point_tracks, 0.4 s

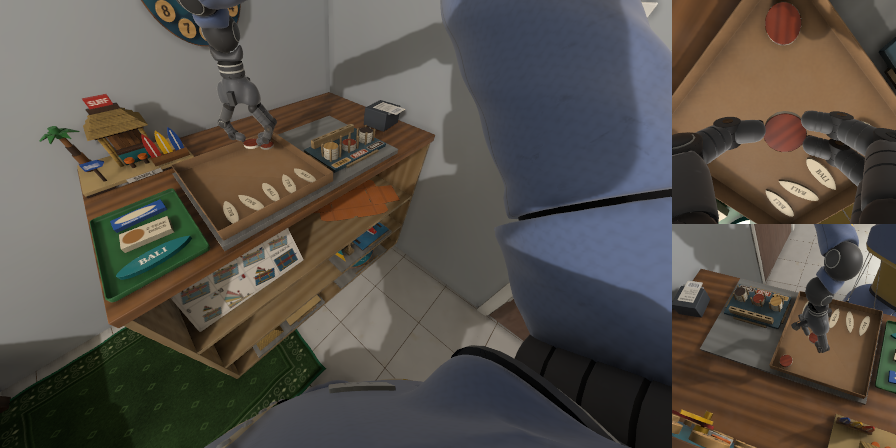R -263 -261 703, -1 66 75, 99 9 -6, 38, tips 0 -31 159, 15 27 159, -15 32 161. Base. Camera 455, 0 -67 -74
0: (239.4, 98.8, 0.613)
1: (242.2, 139.3, 0.705)
2: (260.1, 140.5, 0.701)
3: (0.000, -0.031, 0.159)
4: (0.015, 0.027, 0.159)
5: (-0.015, 0.032, 0.161)
base: (0.000, 0.000, 0.000)

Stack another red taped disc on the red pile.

0: (275.1, 94.6, 0.632)
1: (276.2, 134.6, 0.725)
2: (289.0, 135.8, 0.720)
3: (0.000, -0.026, 0.157)
4: (0.015, 0.026, 0.159)
5: (-0.015, 0.024, 0.158)
